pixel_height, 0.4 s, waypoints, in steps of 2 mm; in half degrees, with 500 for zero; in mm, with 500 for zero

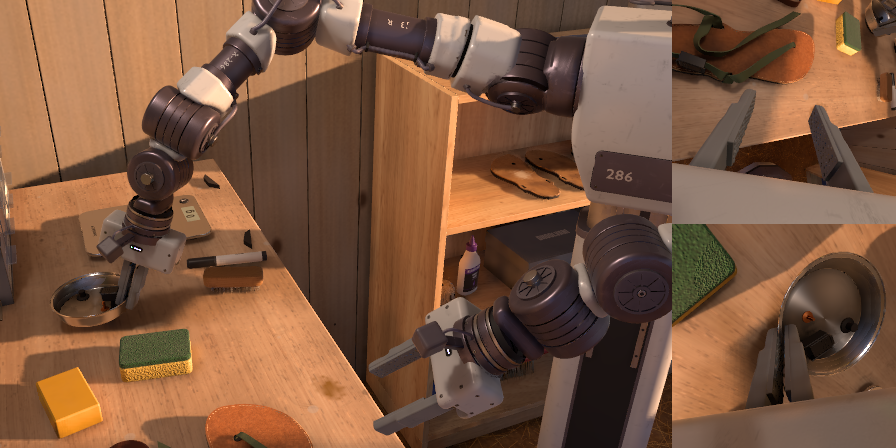R -310 630 885, -32 94 -9, -94 -31 15, 5. L 51 555 610, -72 67 19, -4 -32 95, 60. Camera 1543, 0 48 88, 100 0 0

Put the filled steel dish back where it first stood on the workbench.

R124315448500501501495 L380396494500500500500
